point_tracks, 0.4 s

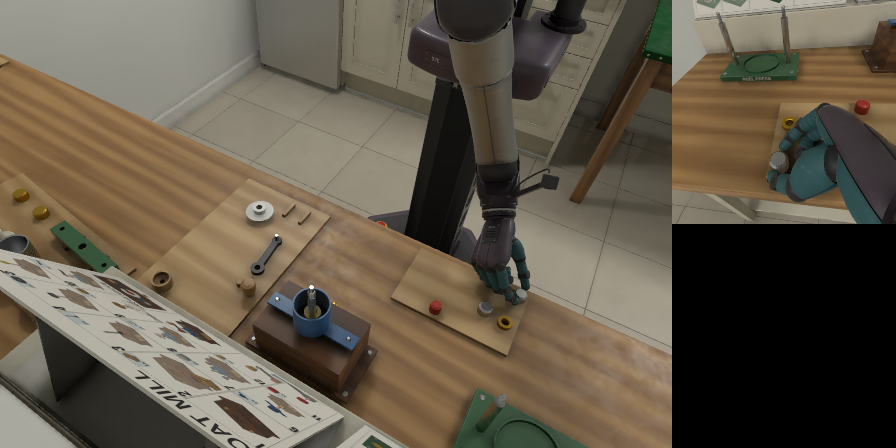R 335 123 850, 49 83 27, -66 55 -52, 15, tips 15 26 124, 15 68 125, 6 44 74, -10 40 66, -21 39 60. Base. Camera 730, 3 -67 -74
0: (492.3, 236.0, 0.818)
1: (522.6, 284.3, 0.859)
2: (513.9, 296.2, 0.841)
3: (0.015, 0.026, 0.124)
4: (0.015, 0.068, 0.125)
5: (0.006, 0.044, 0.074)
6: (-0.010, 0.040, 0.066)
7: (-0.021, 0.039, 0.060)
base: (0.000, 0.000, 0.000)

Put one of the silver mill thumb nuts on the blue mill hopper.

0: (493.1, 238.1, 0.819)
1: (522.3, 287.5, 0.858)
2: (515.5, 296.8, 0.844)
3: (0.015, 0.031, 0.123)
4: (0.016, 0.061, 0.125)
6: (-0.010, 0.041, 0.066)
7: (-0.021, 0.039, 0.059)
